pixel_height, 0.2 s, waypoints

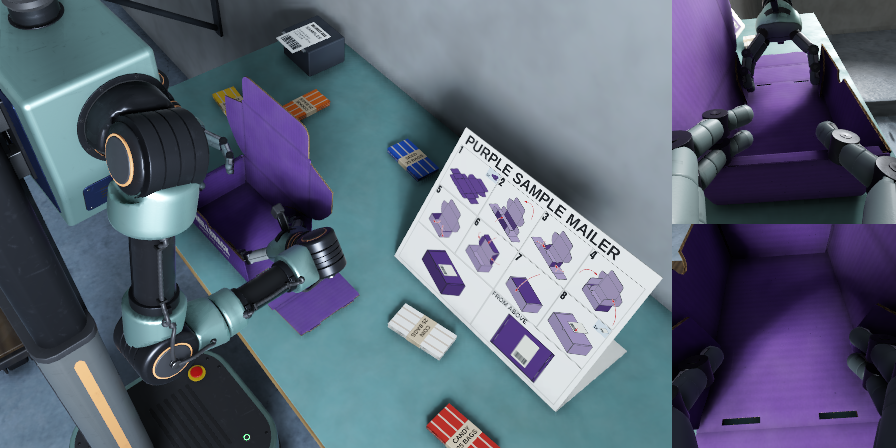R -143 1114 893, -49 61 62, 79 0 62, 103, tips 0 -60 146, 12 60 147, -12 61 147. L -254 1063 1023, 60 34 -73, -79 14 -59, 51, tips 0 35 146, 12 -33 146, -12 -34 147. Base. Camera 1150, 0 77 64, 100 0 0

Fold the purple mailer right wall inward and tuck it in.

R276251036500500500511t500492498i500504499m500500500 L212175080501499499502t500503501i500500500m500501500 B500500500
